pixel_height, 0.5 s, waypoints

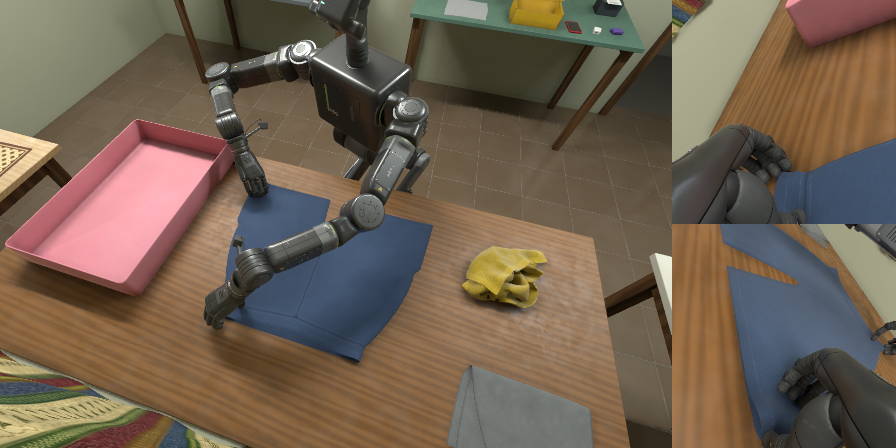R -248 854 747, 0 100 -1, 55 -1 -84, 42, tips 15 18 124, 21 75 125, 4 75 125, -12 74 122, -27 75 109. L -273 854 309, 0 100 0, 92 0 39, 42, tips 14 -16 124, 21 -73 126, 4 -73 125, -12 -74 122, -28 -75 109. Base. Camera 870, 2 82 57, 100 -2 0

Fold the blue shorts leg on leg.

R260187013501500500486t500507500i500491500m500492500r500490500l500490500 L230308014500500500483t500492500i500511500m500509500r500510500l500510500 B500500500
